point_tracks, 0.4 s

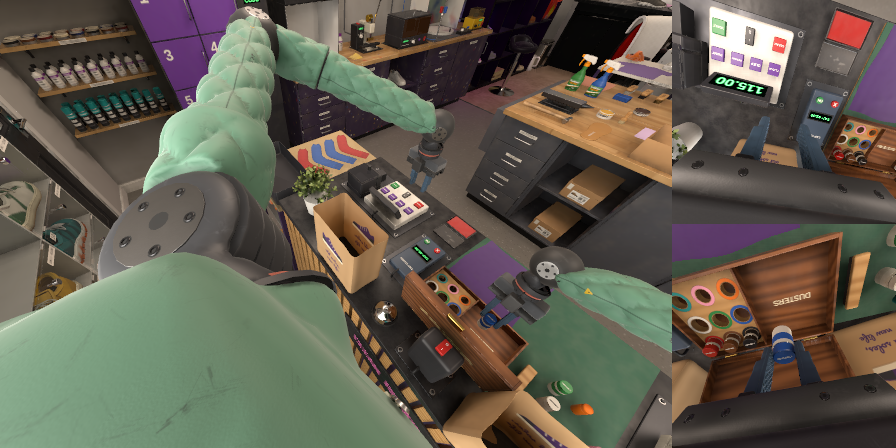R 412 249 650, -28 75 60, 55 63 -54, 29. L 280 -135 836, 0 64 77, 57 63 -53, 40. Base. Head 55 50. Camera 1693, -1 -64 -77
0: (524.2, 290.3, 0.578)
1: (482.6, 309.3, 0.664)
2: (499.2, 324.9, 0.637)
10: (427.4, 153.1, 0.744)
11: (424.1, 188.2, 0.821)
12: (410.9, 178.6, 0.852)
base: (0.000, 0.000, 0.000)
head: (0.959, 0.872)

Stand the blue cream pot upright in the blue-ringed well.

0: (494.3, 271.9, 0.640)
1: (460.2, 291.6, 0.725)
2: (473.5, 304.4, 0.700)
10: (427.3, 153.1, 0.744)
11: (424.0, 188.2, 0.821)
12: (410.8, 178.6, 0.852)
